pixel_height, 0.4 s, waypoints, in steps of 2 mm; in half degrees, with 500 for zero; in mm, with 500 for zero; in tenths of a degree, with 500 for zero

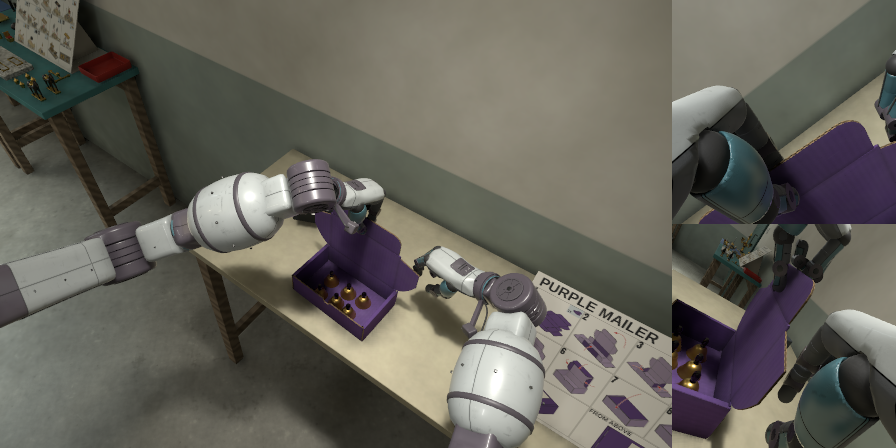R 235 874 605, -20 91 36, -53 -41 74, 11, tips 21 36 153, 23 80 155, 9 54 93. L 91 785 692, 10 99 10, -69 15 -70, 0, tips 22 -48 153, 25 -64 155, 9 -55 87. Base. Camera 1809, 2 75 66, 100 -3 0

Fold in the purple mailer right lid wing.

R425278468500500500501t500500500i500500500m500500499 L364228505500500500501t504467485i507535482m500500495 B500500500
